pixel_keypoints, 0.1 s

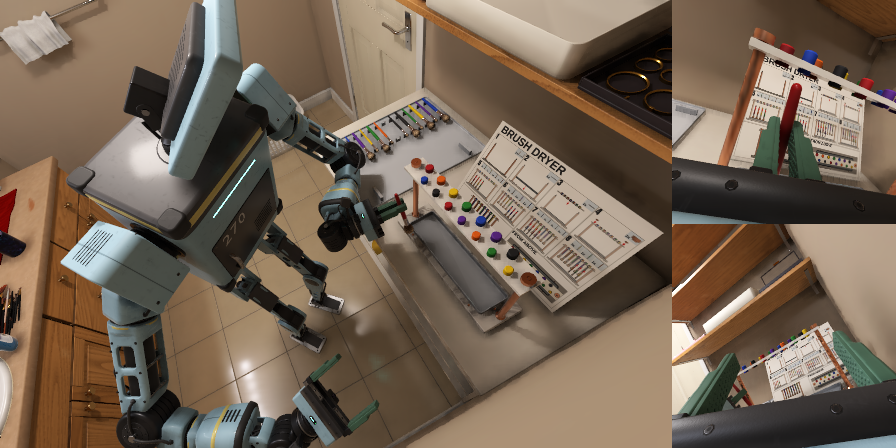R 34 312 622, 67 -70 -26, 66 71 -24, 99. L 178 -51 871, 90 -41 -13, 22 70 -68, 11. Base. Camera 906, -20 -53 -82

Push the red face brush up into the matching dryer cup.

R477785500496698500537775499 L530502477569473507565466497 B500500500
